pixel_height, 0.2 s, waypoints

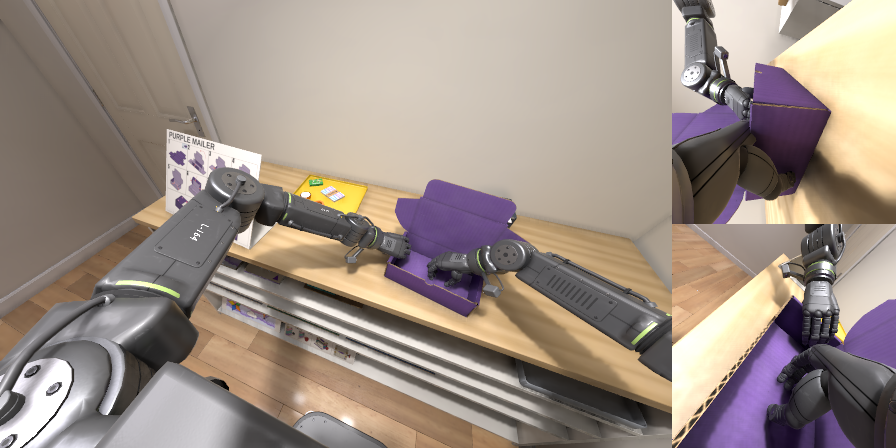R 294 552 345, 0 100 1, -79 -1 62, 27, tips 12 20 105, 18 61 106, 3 58 105, -10 59 102, -23 61 91. L 190 544 437, 40 77 50, -86 12 50, 6, tips 11 -31 103, 17 -49 103, 3 -49 106, -10 -51 102, -24 -53 92. Base. Camera 567, 0 69 72, 100 0 0

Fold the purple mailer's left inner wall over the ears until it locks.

R438282003499500500501t507498501i500496500m500501500r500500500l500500500 L396253011502500499495t503494499i500501499m500505498r500501500l501502500
